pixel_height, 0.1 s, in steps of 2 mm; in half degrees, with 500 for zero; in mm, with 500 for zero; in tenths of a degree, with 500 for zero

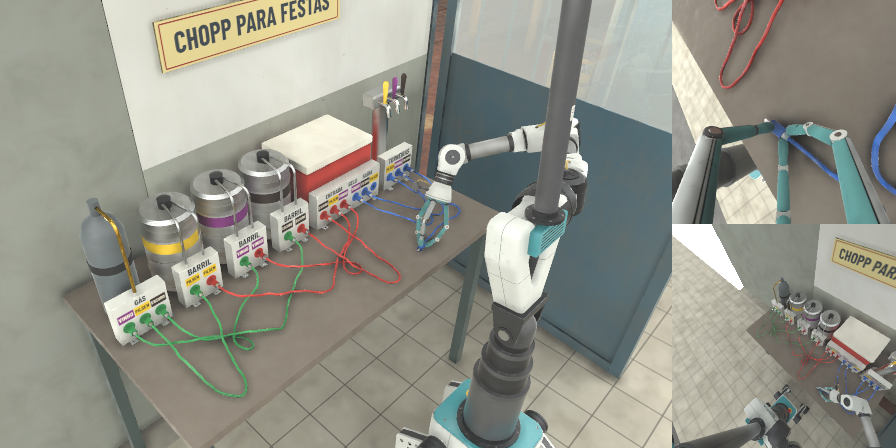R 292 1159 1416, -28 85 -44, 45 52 73, 18, tips 0 -23 199, 10 4 199, -11 5 198. Base. Camera 1973, 0 61 79, 100 -1 0

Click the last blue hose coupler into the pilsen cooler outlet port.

R423241408501501499485t500506499i493497497m507497498 B500500500
